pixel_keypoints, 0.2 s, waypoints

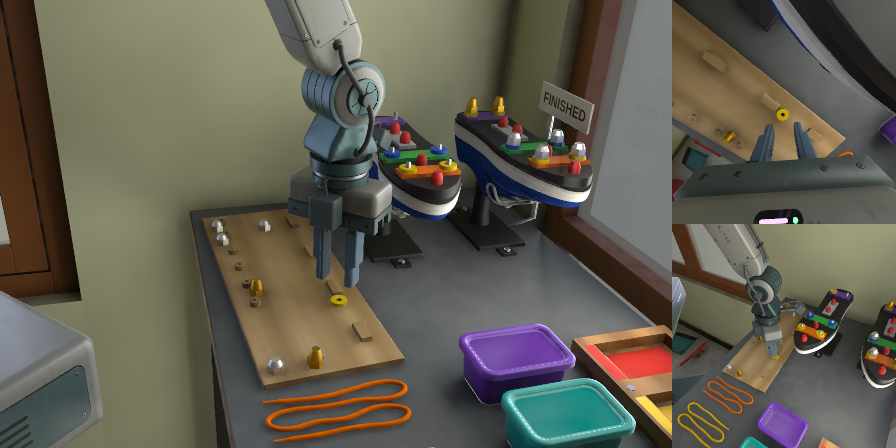R 2 57 811, -3 89 45, 89 23 -40, 27. Base. Camera 1229, 3 -90 -44

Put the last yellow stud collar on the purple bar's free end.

R504434503486564501517578504 B500500500
